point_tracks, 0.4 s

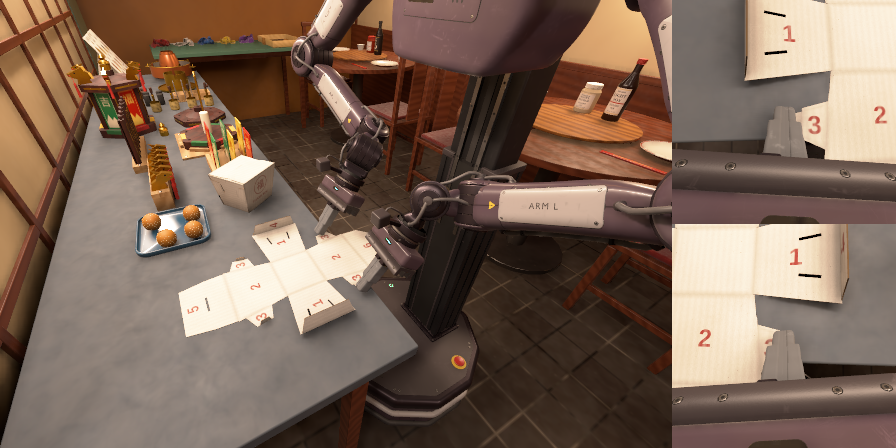R -37 12 733, -49 84 24, -57 -52 64, 0. L 56 120 600, -54 78 32, -39 -57 72, 0. Base. Camera 1237, 2 -79 -61
0: (344.5, 185.1, 0.704)
1: (322.2, 230.2, 0.727)
2: (317.8, 225.9, 0.740)
10: (400.0, 237.6, 0.561)
11: (360.7, 280.0, 0.607)
12: (365.3, 287.2, 0.592)
base: (0.000, 0.000, 0.000)

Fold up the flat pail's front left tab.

0: (344.1, 186.1, 0.705)
1: (322.0, 231.3, 0.728)
2: (317.5, 226.8, 0.741)
10: (398.7, 234.9, 0.561)
11: (359.4, 277.2, 0.607)
12: (364.0, 284.5, 0.592)
